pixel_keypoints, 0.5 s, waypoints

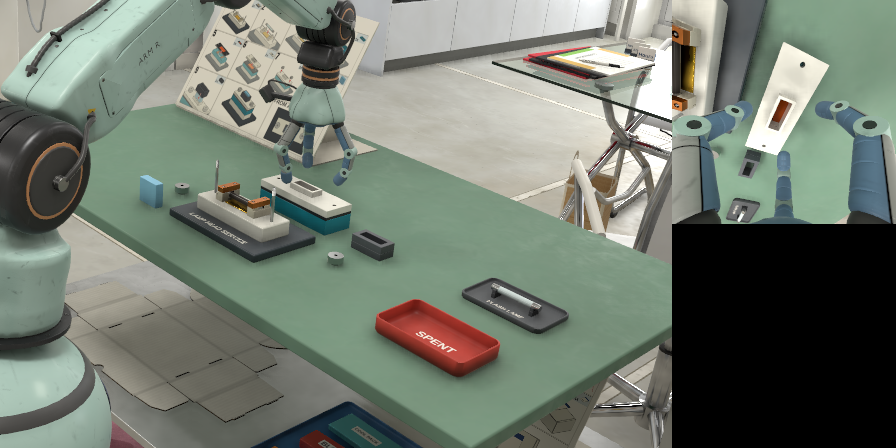R -41 -88 1625, -10 91 41, 78 -18 60, 80, tips 0 -48 146, 41 24 146, -42 24 146. Base. Camera 629, 10 -91 -40

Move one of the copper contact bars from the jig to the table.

R450292440426398463461408419t500521486i481489487m520489487 B500500500
